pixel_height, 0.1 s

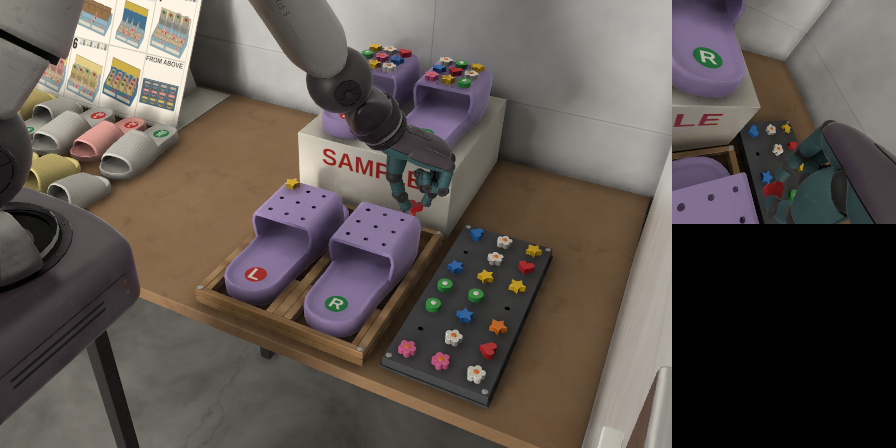R 113 535 781, 3 100 1, 95 -3 31, 8, tips 15 29 124, 15 60 126, 6 44 69, -10 41 61, -22 40 55. Base. Camera 656, 0 59 80, 100 0 0

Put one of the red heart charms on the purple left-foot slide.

R374183122500500500492t500505499i500496499m500500500r500500500l500500500 B500500500
